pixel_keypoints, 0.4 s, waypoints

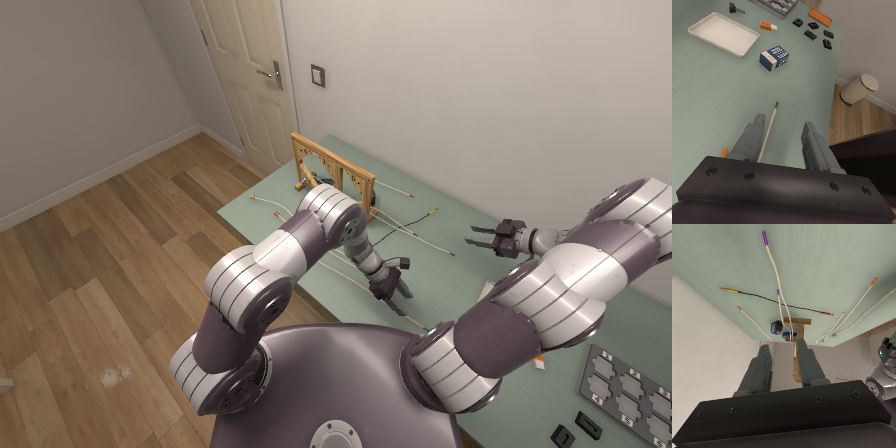R 414 30 731, -53 -9 84, -56 78 -27, 36. L 201 233 711, 63 74 24, -47 61 -64, 52. Base. Head 0 54. Camera 825, 0 -59 -81

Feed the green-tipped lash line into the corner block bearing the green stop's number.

R681522499639503499631524499 L563600529575651564584621547 B500500500
